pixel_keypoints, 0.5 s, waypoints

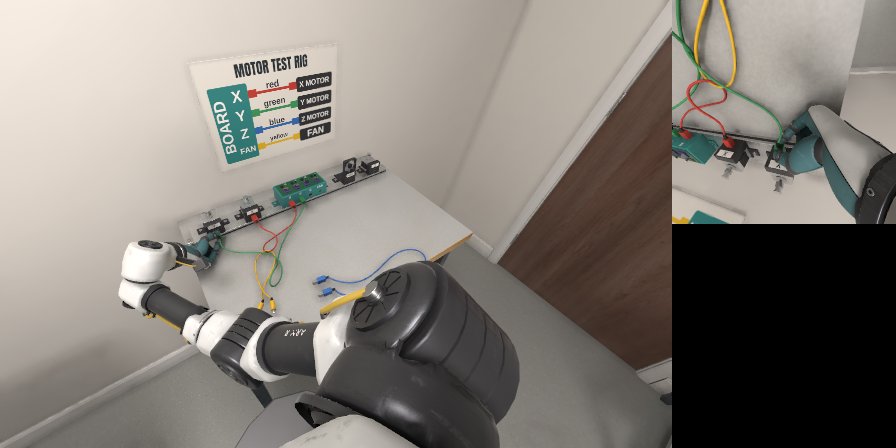R -339 39 777, 20 -61 77, -1 78 63, 0, tips 16 36 124, 18 57 126, 6 45 63, -10 42 56, -22 42 51. Base. Head -62 45. Camera 632, 3 -70 -71

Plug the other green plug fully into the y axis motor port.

R354563507379512502382523509t501519493i502480492m500500500r500500500l500500500 B500500500 E501500
